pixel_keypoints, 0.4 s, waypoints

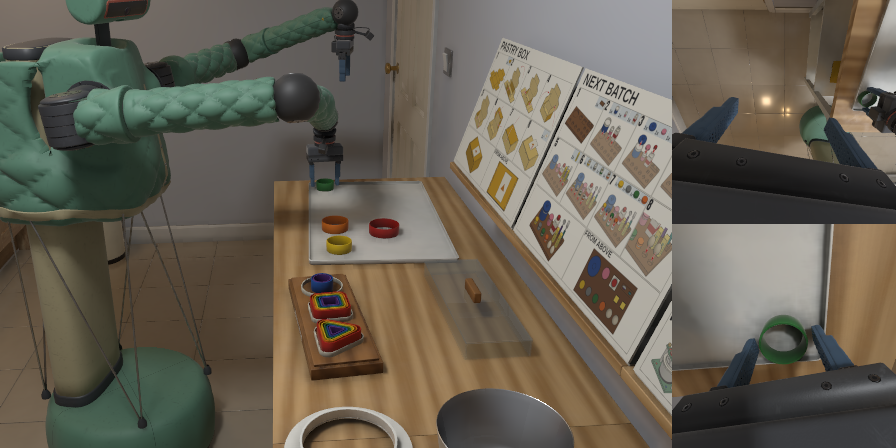R -36 -135 2128, 0 93 37, -98 7 -17, 68. L 31 -518 2307, 0 93 38, -14 37 -92, 110. Base. Camera 704, 0 -93 -38

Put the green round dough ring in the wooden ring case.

R488382500498435499477436501 L508224500 B500500500
